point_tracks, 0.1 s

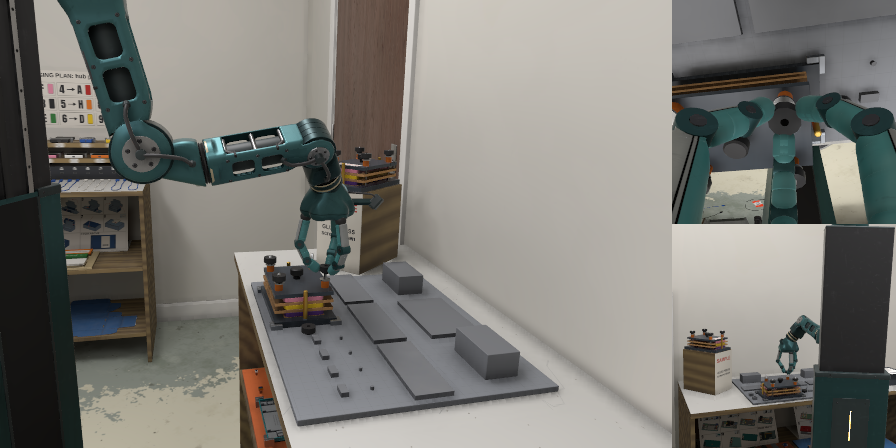R -18 76 998, -3 97 25, -37 22 -90, 20, tips 0 -17 153, 17 10 152, -16 9 152. Base. Camera 425, 3 -97 -24
0: (326.6, 200.7, 0.968)
1: (329.2, 260.3, 1.016)
2: (320.9, 266.5, 0.979)
3: (0.000, -0.017, 0.153)
4: (0.017, 0.010, 0.152)
5: (-0.016, 0.009, 0.152)
base: (0.000, 0.000, 0.000)

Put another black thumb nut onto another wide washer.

0: (326.6, 202.3, 0.969)
1: (327.7, 262.9, 1.010)
2: (322.5, 266.8, 0.987)
3: (0.000, -0.007, 0.149)
4: (0.006, 0.002, 0.147)
5: (-0.007, 0.004, 0.147)
